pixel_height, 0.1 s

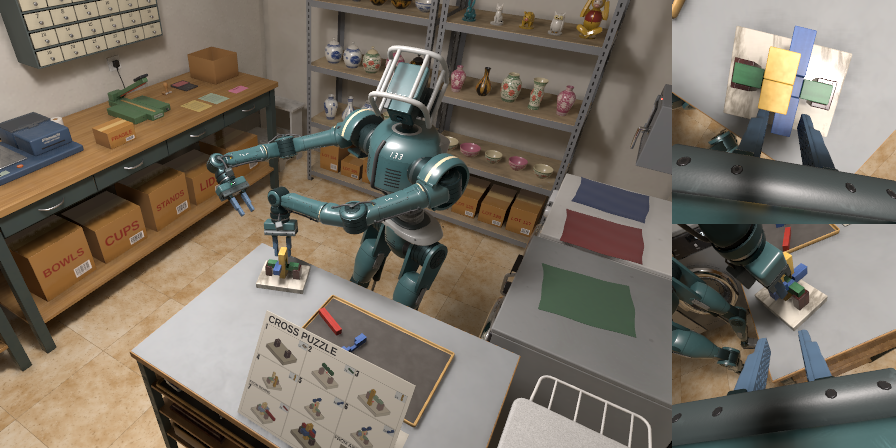R -297 990 1425, 57 61 -55, -69 0 -72, 34. L -157 1087 1305, 5 96 -27, -98 10 15, 34. Base. Camera 1177, 2 59 81, 100 -3 0

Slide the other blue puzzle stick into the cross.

R245209187 L282250096 B500500500
